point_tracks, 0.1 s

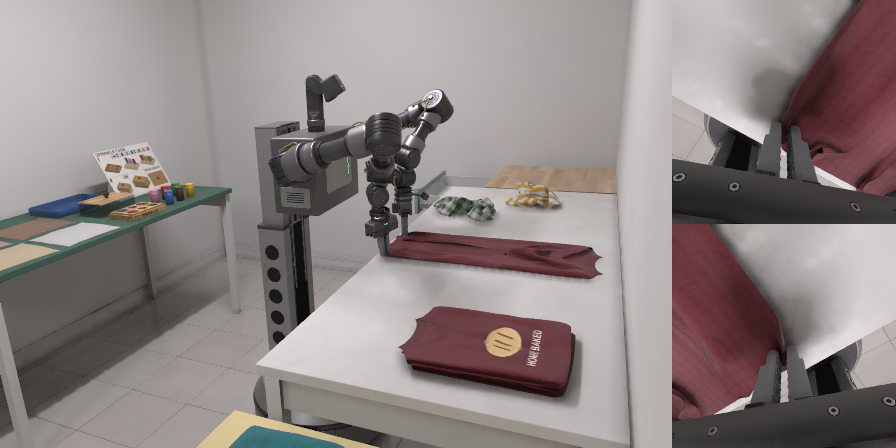R 167 94 1919, 14 92 35, -76 33 -56, 9. L 260 32 2113, 5 99 16, -1 16 -99, 8. Base. Camera 1495, -5 -96 -28
0: (379.6, 218.0, 1.877)
1: (386.6, 249.0, 1.927)
2: (380.6, 252.0, 1.911)
10: (402.9, 200.0, 2.094)
11: (404.2, 232.2, 2.099)
12: (403.4, 230.9, 2.127)
base: (0.000, 0.000, 0.000)

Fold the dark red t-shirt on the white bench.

0: (380.4, 218.5, 1.880)
1: (387.0, 249.6, 1.929)
2: (381.6, 252.4, 1.914)
10: (403.1, 201.0, 2.092)
11: (404.4, 233.2, 2.098)
12: (403.6, 232.0, 2.123)
